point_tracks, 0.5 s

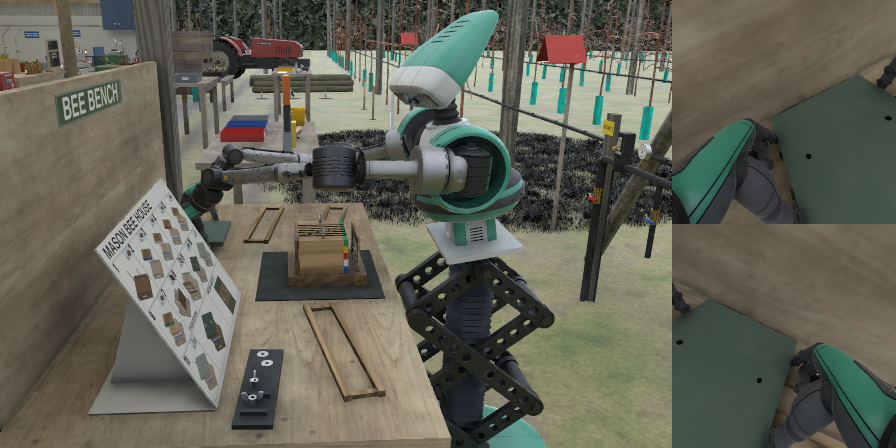R -404 -7 1750, 0 100 6, -100 1 -3, 69, tips 9 -10 123, 12 104 124, 6 43 75, -10 40 66, -21 39 60. L -396 51 1573, -2 85 53, 100 -1 6, 69, tips 9 11 122, 11 -103 124, 6 -44 74, -10 -40 66, -22 -39 60. Base. Camera 547, 0 -95 -30
0: (195.0, 179.2, 1.743)
1: (211.2, 220.6, 1.751)
2: (180.2, 220.8, 1.749)
3: (0.009, -0.010, 0.123)
4: (0.012, 0.104, 0.124)
5: (0.006, 0.043, 0.075)
6: (-0.010, 0.040, 0.066)
7: (-0.021, 0.039, 0.060)
10: (177.8, 202.7, 1.509)
11: (200.4, 242.3, 1.575)
12: (165.8, 242.7, 1.570)
13: (0.009, 0.011, 0.122)
14: (0.011, -0.103, 0.124)
15: (0.006, -0.044, 0.074)
16: (-0.010, -0.040, 0.066)
17: (-0.022, -0.039, 0.060)
base: (0.000, 0.000, 0.000)

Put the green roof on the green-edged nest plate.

0: (193.3, 161.9, 1.719)
1: (209.5, 203.9, 1.727)
2: (178.5, 204.2, 1.723)
3: (0.027, -0.011, 0.123)
4: (0.022, 0.101, 0.126)
10: (177.4, 181.3, 1.501)
11: (199.7, 221.8, 1.568)
12: (166.0, 222.0, 1.564)
13: (0.025, 0.007, 0.124)
14: (0.021, -0.106, 0.124)
16: (-0.010, -0.041, 0.067)
17: (-0.021, -0.039, 0.060)
